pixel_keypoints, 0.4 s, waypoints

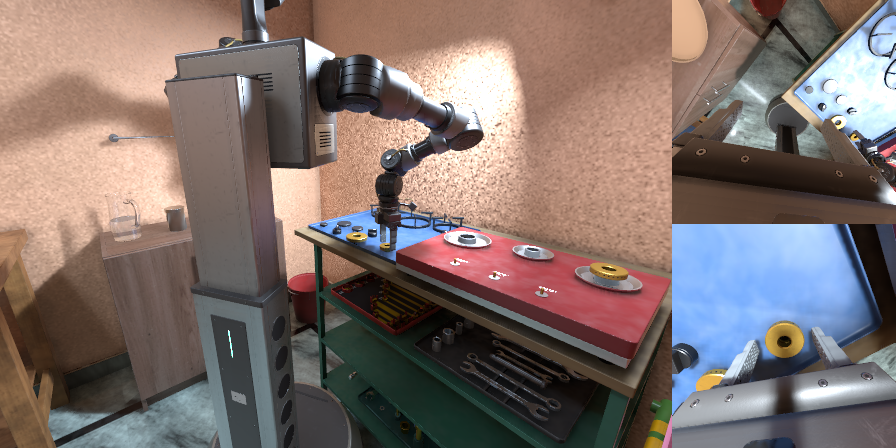R 185 67 1109, 3 96 30, 24 28 -93, 75. L -168 -380 1371, 2 95 30, 93 9 -36, 110. Base. Camera 436, -2 -95 -30

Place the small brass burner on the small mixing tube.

R551482503546526490554535517 L460328500 B500500500
